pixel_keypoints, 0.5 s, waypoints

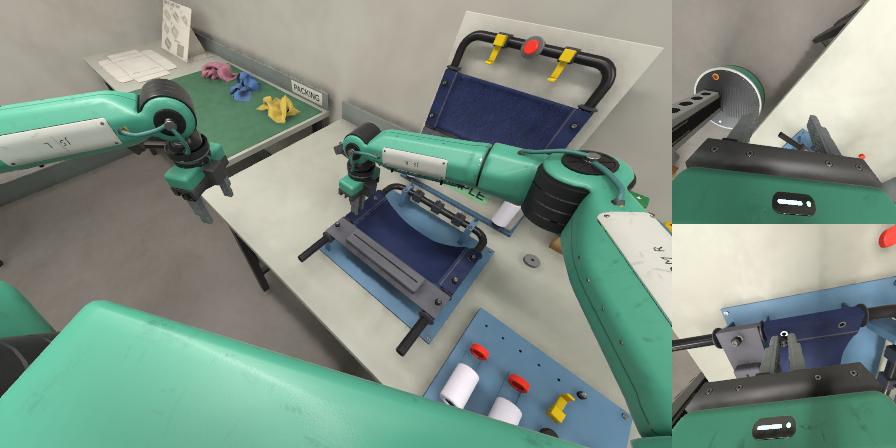R 61 -49 732, 0 64 77, 70 -55 45, 13. L -257 -43 552, 0 63 78, 27 -75 61, 72. Base. Head 15 51. Camera 1452, 0 -63 -78

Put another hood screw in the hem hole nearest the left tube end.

R521428517516478520521473512 L358402499392448499369492500 B500500501
